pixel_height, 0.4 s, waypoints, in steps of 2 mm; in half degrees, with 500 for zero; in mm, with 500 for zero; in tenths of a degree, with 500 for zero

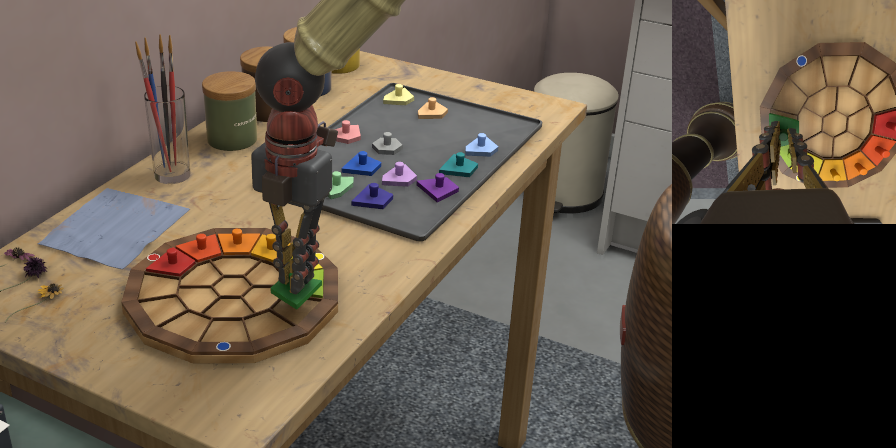R -59 795 1151, -1 100 0, -88 -1 48, 12. Base. Camera 1721, 0 53 85, 100 0 0

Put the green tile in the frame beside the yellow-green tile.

R293286451500499500488
